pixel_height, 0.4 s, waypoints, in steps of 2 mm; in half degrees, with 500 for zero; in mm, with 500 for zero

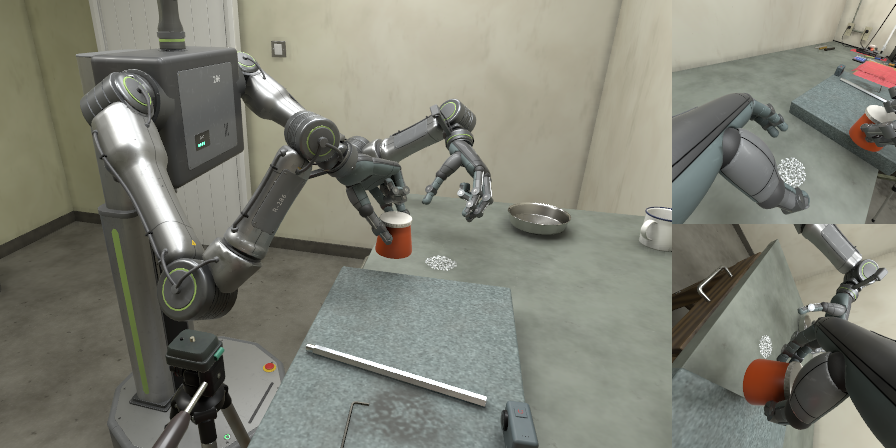R 109 371 828, 52 82 -25, 43 0 90, 55, tips 18 18 148, 28 91 149, 7 89 149, -12 51 67, -26 50 60. L 247 382 975, -50 75 -43, -66 0 75, 92, tips 18 -1 148, 29 -110 149, 8 -111 149, -12 -48 78, -25 -46 71. Camera 1421, 0 40 92, 100 0 0

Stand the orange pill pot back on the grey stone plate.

R372254524500500500486t500512499i499493499m500494499r500500500l501499501 L447204520500500500499t500500500i500500500m500500500r500500500l500500500
